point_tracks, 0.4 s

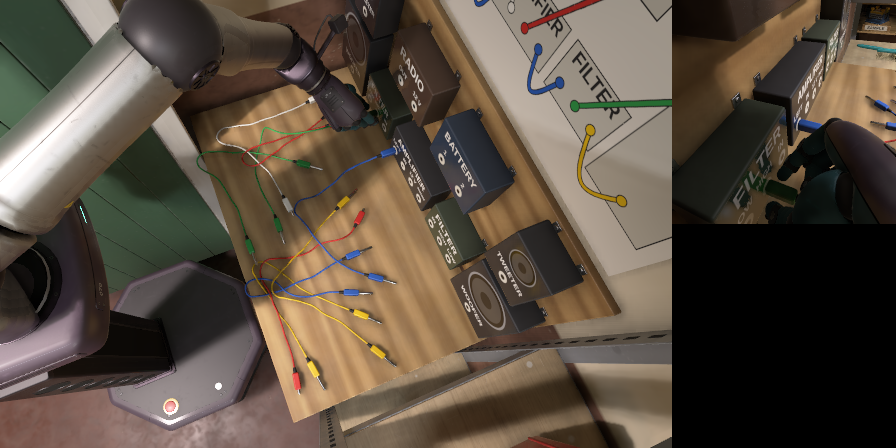R 71 -235 893, 53 -4 85, 46 85 -25, 11, tips 13 29 124, 15 66 126, 7 43 66, -10 41 59, -22 41 54. Base. Camera 892, 4 -30 -95
0: (339.5, 99.5, 0.791)
1: (365.3, 105.8, 0.897)
2: (372.4, 117.2, 0.889)
3: (0.013, 0.029, 0.124)
4: (0.015, 0.066, 0.126)
5: (0.007, 0.043, 0.066)
6: (-0.010, 0.041, 0.059)
7: (-0.022, 0.041, 0.054)
base: (0.000, 0.000, 0.000)

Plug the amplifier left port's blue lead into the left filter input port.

0: (337.0, 98.7, 0.784)
1: (363.3, 105.2, 0.890)
2: (370.4, 116.7, 0.882)
3: (0.015, 0.029, 0.124)
4: (0.015, 0.065, 0.126)
5: (0.007, 0.043, 0.072)
6: (-0.010, 0.041, 0.064)
7: (-0.022, 0.040, 0.058)
